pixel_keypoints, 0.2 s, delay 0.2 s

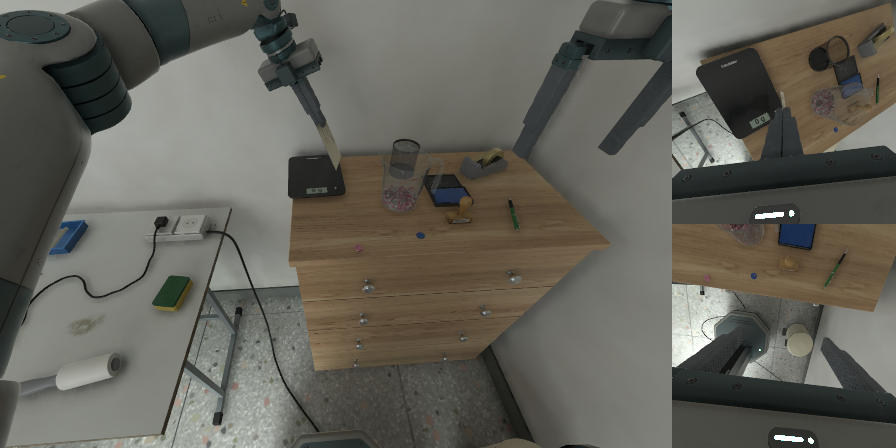R 346 -117 397, 0 70 71, 100 -5 5, 128. L -40 -258 670, 41 56 72, 91 -15 -40, 0. Camera 509, 0 -70 -71

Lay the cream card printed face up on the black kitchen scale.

R792243499682385500776380500 L435340639471375620466381620
